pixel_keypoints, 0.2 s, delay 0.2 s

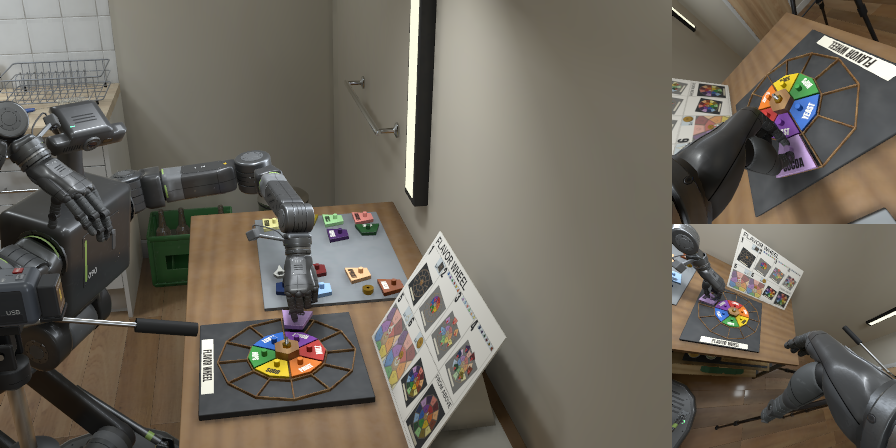R -475 5 1408, 1 90 44, 96 12 -25, 96, tips 15 -12 123, 21 106 124, 4 106 125, -13 107 122, -28 104 102. L -95 208 1754, 2 87 49, -9 -49 87, 1, tips 15 -36 124, 16 -59 125, 7 -45 63, -10 -43 56, -22 -41 51. Base. Camera 997, -1 -90 -43

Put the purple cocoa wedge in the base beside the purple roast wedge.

R235413500t500500500 L456576502458639499459645502t500497499i500503499m500500501r500500500l500500500 B500500500
